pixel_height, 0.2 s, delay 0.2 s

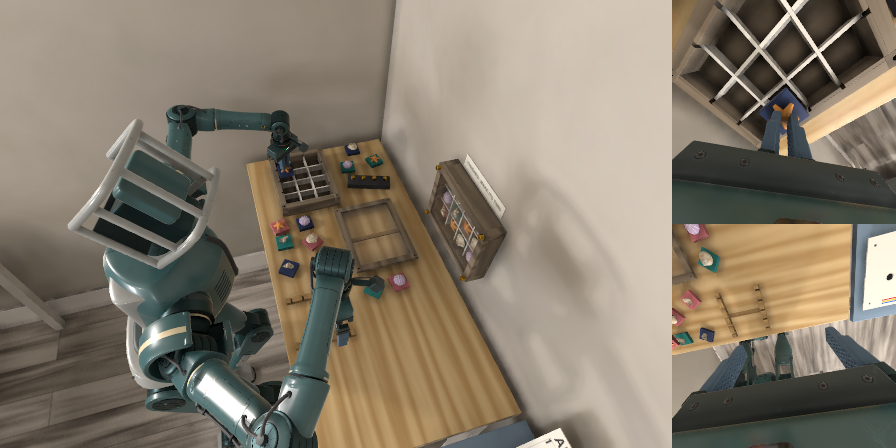R -2 859 422, 0 100 0, 28 0 -96, 110. L -185 1085 1133, -2 100 9, -63 5 -78, 11. Base. Camera 1180, 0 78 62, 100 0 0

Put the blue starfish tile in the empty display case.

L284166086501500500489 B500500500
